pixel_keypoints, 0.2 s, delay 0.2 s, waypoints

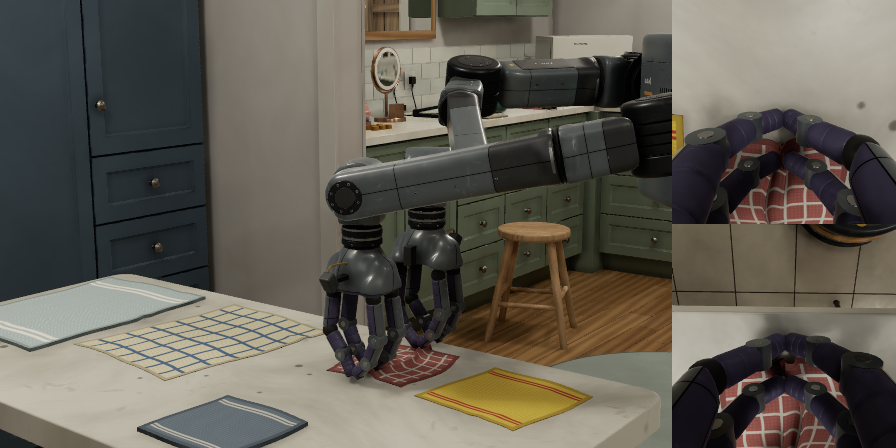R 147 178 1646, 1 98 19, 79 11 -60, 0, tips 22 -6 178, 22 8 178, -22 7 177, -22 -7 177. L 40 205 1513, 1 98 19, -79 -11 61, 0, tips 22 6 177, 22 -8 178, -22 -10 177, -22 9 177. Camera 1256, -1 -98 -19

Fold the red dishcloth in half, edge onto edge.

R591538497586645497596648497t500508497i500488495m500492497r500508497 L526570497t500492496i500512495m500508497r500491496
